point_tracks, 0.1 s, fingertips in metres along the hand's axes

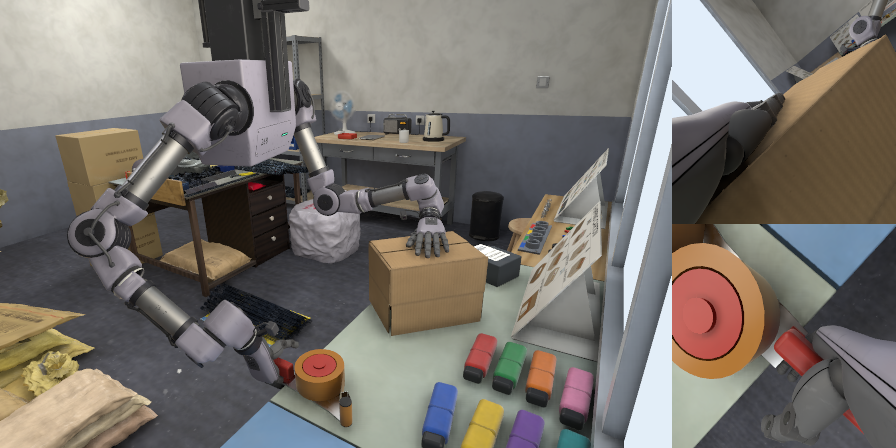R -101 325 972, 56 11 82, -1 99 -12, 50, tips 15 14 124, 23 79 125, 5 79 125, -14 80 122, -35 80 109. L 245 109 1140, -6 99 -11, 20 12 97, 28, tips 54 -104 74, 30 -142 98, 5 -152 104, -20 -143 100, -44 -122 86. Base. Camera 646, -3 -94 -35
0: (256.5, 368.1, 0.874)
1: (293.1, 343.7, 0.976)
2: (292.4, 373.9, 0.968)
3 thumb: (0.015, 0.014, 0.124)
4 index: (0.023, 0.079, 0.125)
5 middle: (0.005, 0.079, 0.125)
6 ring: (-0.014, 0.080, 0.122)
7 little: (-0.035, 0.080, 0.109)
10: (423.7, 219.6, 1.154)
11: (422.1, 262.2, 1.163)
12: (422.2, 261.6, 1.116)
13 thumb: (0.054, -0.104, 0.074)
14 index: (0.030, -0.142, 0.098)
15 middle: (0.005, -0.152, 0.104)
16 ring: (-0.020, -0.143, 0.100)
17 little: (-0.044, -0.122, 0.086)
base: (0.000, 0.000, 0.000)

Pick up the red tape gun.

0: (256.9, 368.0, 0.877)
1: (293.2, 343.8, 0.979)
2: (292.5, 373.9, 0.971)
3 thumb: (0.015, 0.015, 0.124)
5 middle: (0.005, 0.079, 0.124)
6 ring: (-0.014, 0.079, 0.122)
10: (422.8, 221.8, 1.156)
11: (421.0, 264.0, 1.169)
12: (421.2, 264.0, 1.121)
13 thumb: (0.056, -0.103, 0.074)
14 index: (0.030, -0.143, 0.095)
15 middle: (0.005, -0.151, 0.103)
16 ring: (-0.020, -0.144, 0.098)
